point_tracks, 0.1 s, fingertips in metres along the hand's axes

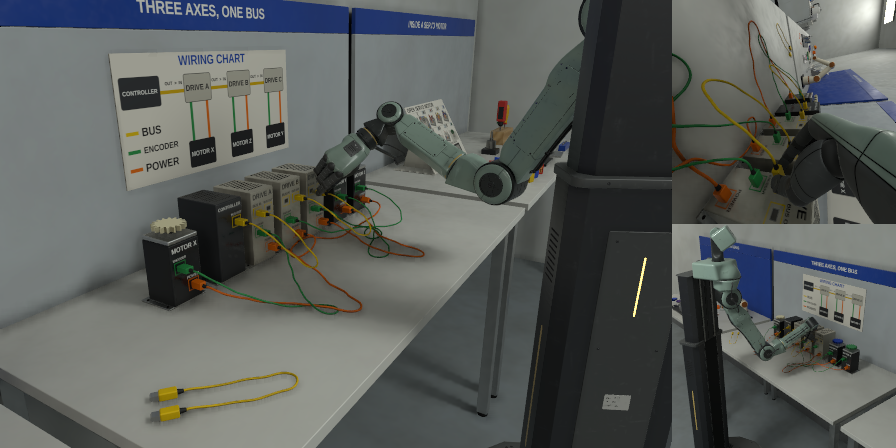R -35 -94 1432, -57 60 56, -51 28 -82, 3, tips 21 40 148, 21 71 150, 9 54 75, -14 52 68. Base. Camera 521, 0 -95 -32
0: (348.2, 158.7, 1.365)
1: (324.4, 187.2, 1.442)
2: (319.8, 189.2, 1.423)
3 thumb: (0.021, 0.040, 0.148)
4 index: (0.021, 0.071, 0.150)
5 middle: (0.009, 0.054, 0.075)
6 ring: (-0.014, 0.052, 0.068)
base: (0.000, 0.000, 0.000)

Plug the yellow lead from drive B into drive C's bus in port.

0: (346.4, 158.4, 1.368)
1: (322.2, 186.9, 1.443)
2: (318.3, 188.6, 1.427)
3 thumb: (0.022, 0.047, 0.146)
4 index: (0.022, 0.064, 0.148)
